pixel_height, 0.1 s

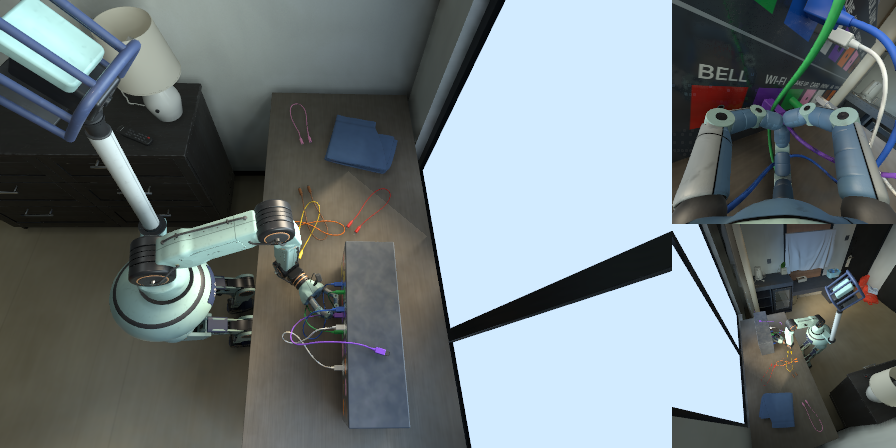R 45 1144 217, 69 -1 -72, -72 7 -69, 3, tips 0 -10 130, 9 2 132, -9 3 132. Base. Camera 1208, 4 89 45, 100 -5 0

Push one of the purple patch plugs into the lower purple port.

R331315064500500500523t500488503i509508500m490509500 B500500500
